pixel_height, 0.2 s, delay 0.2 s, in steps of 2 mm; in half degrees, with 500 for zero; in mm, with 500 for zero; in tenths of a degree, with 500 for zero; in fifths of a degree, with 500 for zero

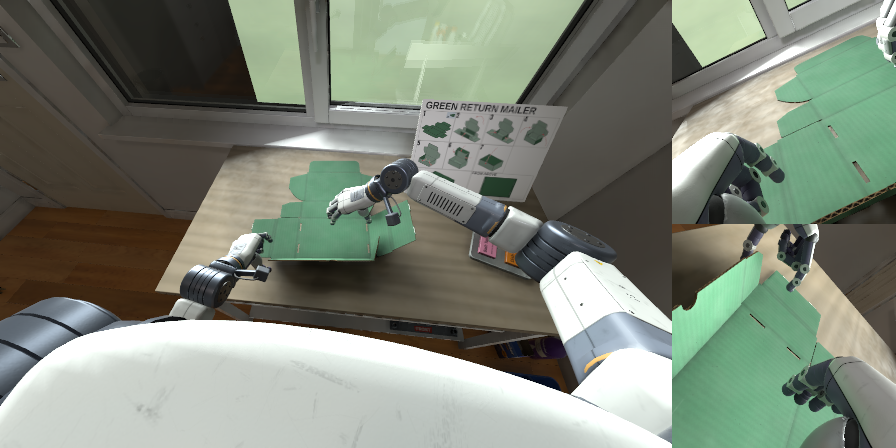R 42 574 386, 0 99 10, -100 0 1, 96, tips 15 -12 123, 21 100 126, 4 99 125, -13 100 121, -28 101 104. L -196 599 286, 24 95 22, 5 21 -98, 48, tips 16 -3 125, 15 -89 125, 6 -43 75, -10 -40 67, -21 -39 60. Base. Head 10 57. Camera 1376, 0 84 54, 100 0 0

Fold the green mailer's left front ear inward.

R348226383500500500493t500506501i501499500m500499501r500500500l500499501 L272250387500500500501t500501500i500499500m500500500r500500499l500500500 B500500500 E501499
